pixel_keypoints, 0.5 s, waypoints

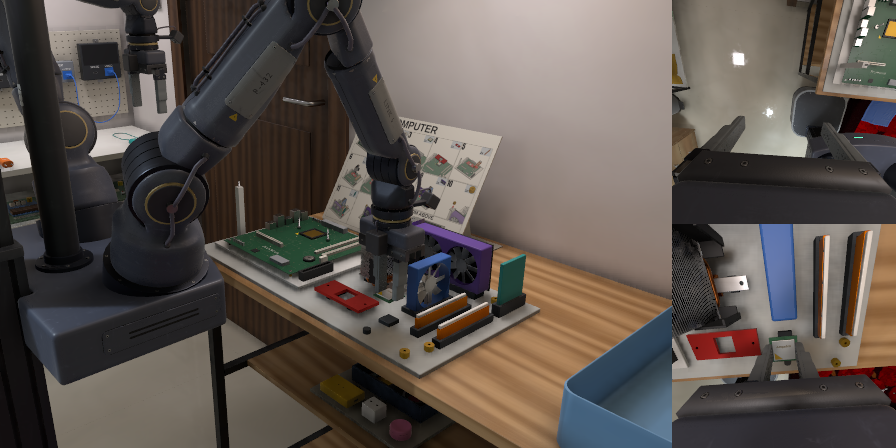R 92 112 1100, 0 94 34, 65 26 -71, 31. L -424 -271 1446, 0 94 34, 67 26 -70, 110. Base. Camera 1315, 0 -94 -34

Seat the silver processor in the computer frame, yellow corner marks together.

R549394486538492485557502488 L308239500327326500301316500 B500500500
